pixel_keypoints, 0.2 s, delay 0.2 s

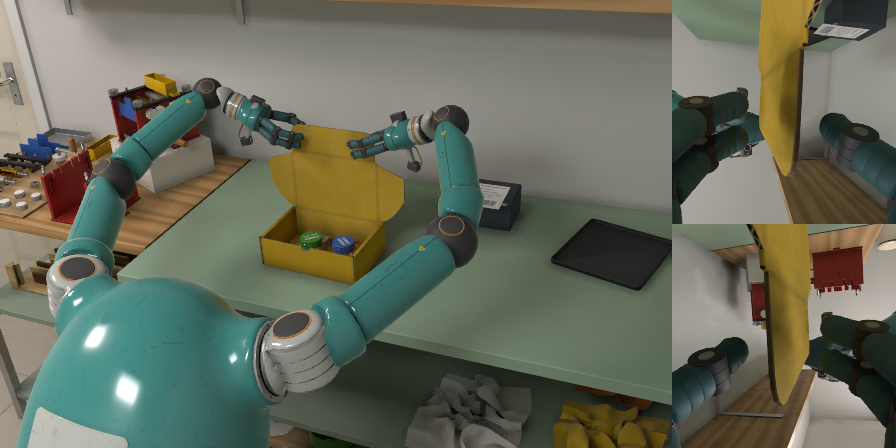R 58 -176 1670, -72 10 69, -60 42 -68, 42, tips 0 -30 145, 12 29 147, -12 29 147. L -80 -202 1734, 91 41 -8, 29 -48 83, 42, tips 0 30 146, 12 -29 146, -12 -29 146. Base. Camera 942, -7 -87 -49

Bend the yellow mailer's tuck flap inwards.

R569365500t500500500i500500500m500500500 L417334500468357501459374498t500500500i500500500m500500500 B500500500
